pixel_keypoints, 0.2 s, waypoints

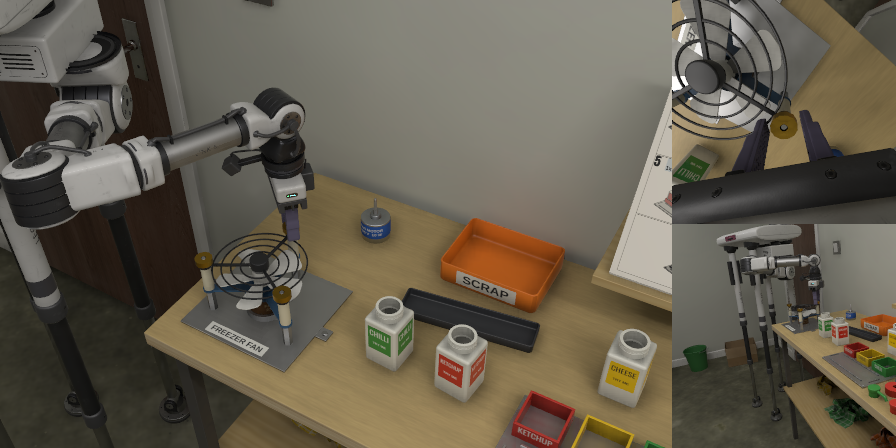R -78 2 1363, 5 77 64, -25 -61 75, 37. Base. Camera 998, -5 -76 -64

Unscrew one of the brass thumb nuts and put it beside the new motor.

R448416500449516500459485500 B500500500
